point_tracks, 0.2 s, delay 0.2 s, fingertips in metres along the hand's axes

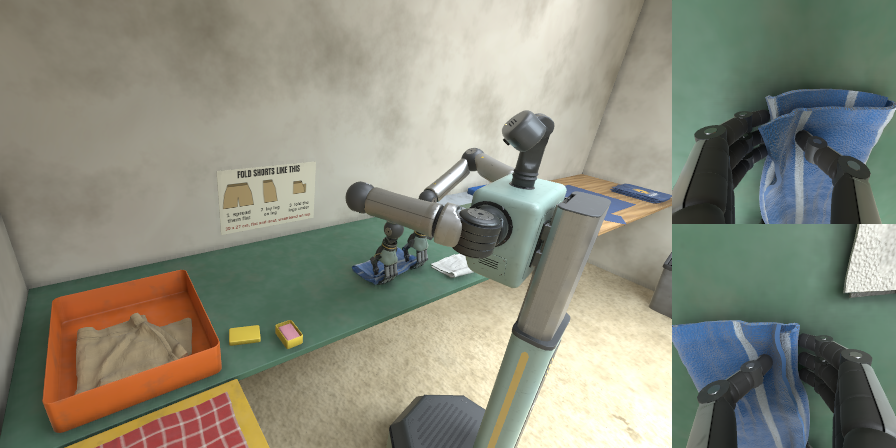R 341 171 1631, -16 85 50, 63 48 -61, 29, tips 0 -22 144, 23 24 147, 0 24 147, -23 24 147. L 185 217 1505, -16 85 50, -62 -48 62, 29, tips 0 22 144, 23 -24 146, 0 -24 146, -23 -24 146. Base. Camera 830, 7 -91 -42
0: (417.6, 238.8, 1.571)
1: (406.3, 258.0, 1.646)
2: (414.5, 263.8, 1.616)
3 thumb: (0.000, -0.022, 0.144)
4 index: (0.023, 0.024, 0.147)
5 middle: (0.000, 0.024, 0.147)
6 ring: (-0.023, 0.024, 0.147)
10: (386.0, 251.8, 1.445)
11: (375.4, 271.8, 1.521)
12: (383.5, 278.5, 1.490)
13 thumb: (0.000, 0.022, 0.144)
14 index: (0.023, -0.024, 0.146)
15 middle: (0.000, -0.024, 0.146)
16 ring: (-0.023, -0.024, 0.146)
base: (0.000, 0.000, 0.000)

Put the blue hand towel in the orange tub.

0: (416.4, 238.9, 1.576)
1: (407.6, 259.7, 1.642)
2: (410.9, 262.1, 1.630)
3 thumb: (0.000, 0.001, 0.135)
4 index: (0.023, 0.008, 0.142)
5 middle: (0.000, 0.009, 0.143)
6 ring: (-0.023, 0.008, 0.143)
10: (385.0, 251.8, 1.450)
11: (376.8, 273.7, 1.516)
12: (380.1, 276.4, 1.504)
13 thumb: (0.000, -0.001, 0.135)
14 index: (0.023, -0.009, 0.143)
15 middle: (0.000, -0.008, 0.143)
16 ring: (-0.023, -0.009, 0.143)
